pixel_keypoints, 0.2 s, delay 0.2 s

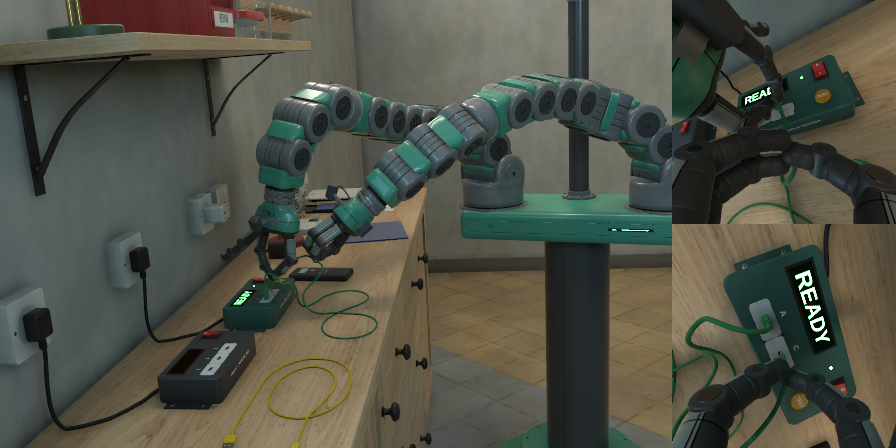R -127 98 1420, -12 96 26, -88 -23 42, 43, tips 0 -4 142, 12 104 127, -12 7 145. L -50 65 1426, -73 68 8, 33 25 91, 0, tips 0 7 130, 12 -3 130, -12 -2 132. Camera 1279, -8 -97 -22

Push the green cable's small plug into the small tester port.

R441488498446579503424570496t500507496i500500500m500494497 L518486500t500497498i500501500m500504498
